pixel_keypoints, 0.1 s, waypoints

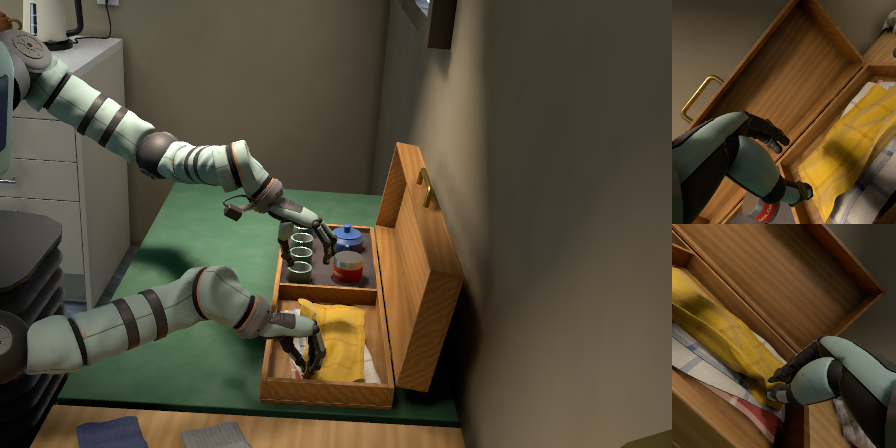R -41 216 1154, 27 85 46, 96 -27 -6, 0, tips 13 31 106, 19 42 105, 2 41 106. L -48 60 1284, 14 92 38, -99 10 12, 50, tips 13 -8 104, 18 -71 105, 3 -71 105. Base. Camera 1483, 8 -91 -40

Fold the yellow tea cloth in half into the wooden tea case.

R451607498469702499481696499t501519493i497489495m501494497 L463451503452551503495545501t500500500i500500500m500500500 B500499500
